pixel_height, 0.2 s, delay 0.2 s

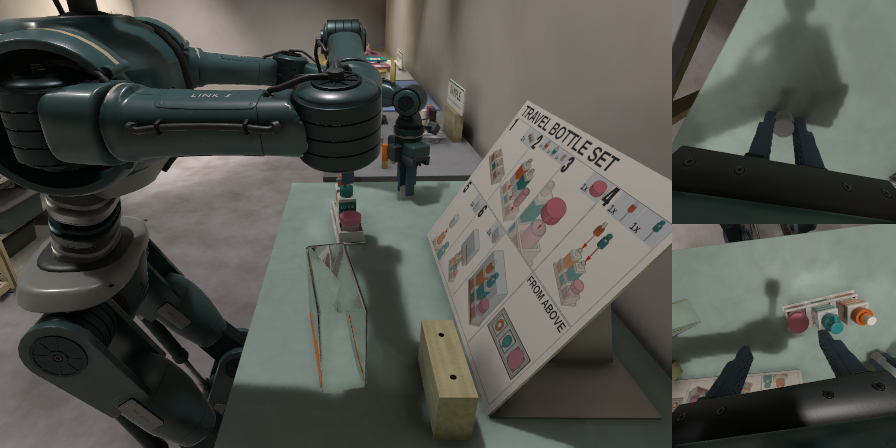R 10 265 732, 0 100 1, -10 -1 99, 82. L 160 407 964, 0 100 0, 41 0 -91, 23. Base. Camera 428, -1 46 89, 100 2 0

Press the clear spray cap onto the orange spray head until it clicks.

R341187164499435500500 L403177048500501500496 B500500500
